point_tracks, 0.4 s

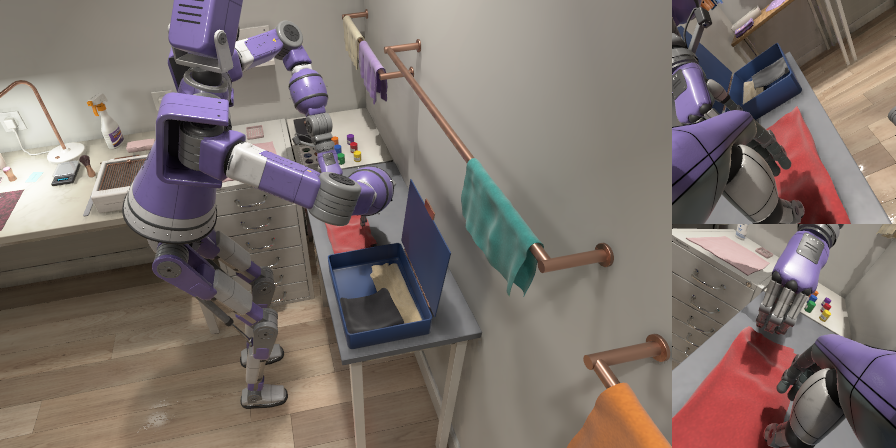R 77 -22 1471, -3 76 64, -16 -64 75, 36, tips 15 21 125, 21 72 126, 4 72 126, -12 73 122. L -22 -102 1570, 6 75 65, -33 -60 73, 37, tips 15 -21 124, 21 -72 125, 4 -73 125, -12 -73 122. Base. Camera 1757, -6 -75 -65
0: (362.8, 183.8, 1.394)
1: (361.9, 221.5, 1.450)
2: (358.3, 210.1, 1.492)
3: (0.015, 0.021, 0.125)
4: (0.021, 0.072, 0.126)
5: (0.004, 0.072, 0.126)
6: (-0.012, 0.073, 0.122)
10: (325.6, 161.4, 1.491)
11: (325.7, 187.3, 1.590)
12: (331.1, 196.9, 1.549)
13: (0.015, -0.021, 0.124)
14: (0.021, -0.072, 0.125)
15: (0.004, -0.073, 0.125)
16: (-0.012, -0.073, 0.122)
base: (0.000, 0.000, 0.000)

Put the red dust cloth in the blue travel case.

0: (362.5, 183.8, 1.416)
1: (362.6, 220.9, 1.473)
2: (357.4, 209.7, 1.514)
10: (325.9, 170.3, 1.481)
11: (327.5, 195.5, 1.581)
12: (331.8, 205.6, 1.539)
16: (-0.012, -0.072, 0.122)
